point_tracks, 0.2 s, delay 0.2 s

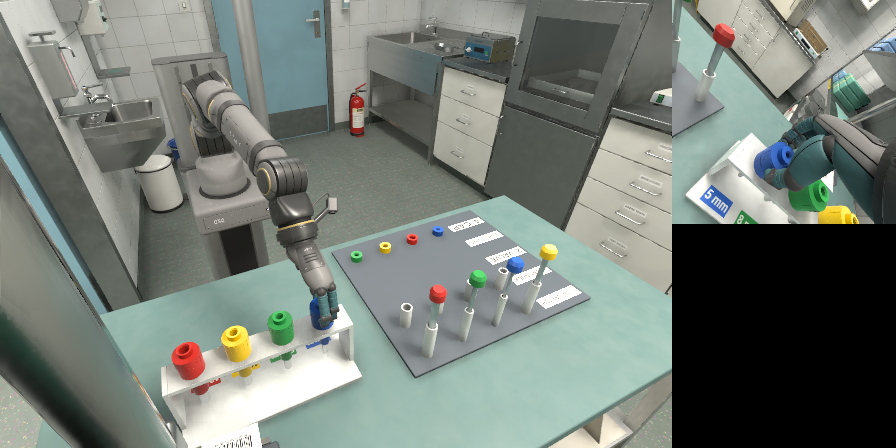R -22 135 586, 3 82 58, 39 52 -76, 32, tips 12 18 104, 18 62 105, 4 62 105. Base. Camera 595, -3 -82 -58
0: (316.6, 249.1, 0.517)
1: (315.6, 295.7, 0.606)
2: (327.2, 317.8, 0.567)
3: (0.012, 0.018, 0.104)
4: (0.018, 0.062, 0.105)
5: (0.004, 0.062, 0.105)
base: (0.000, 0.000, 0.000)

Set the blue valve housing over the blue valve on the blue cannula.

0: (315.9, 245.6, 0.512)
1: (314.9, 292.3, 0.602)
2: (327.3, 315.8, 0.561)
3: (0.012, 0.016, 0.104)
4: (0.018, 0.064, 0.105)
5: (0.004, 0.063, 0.105)
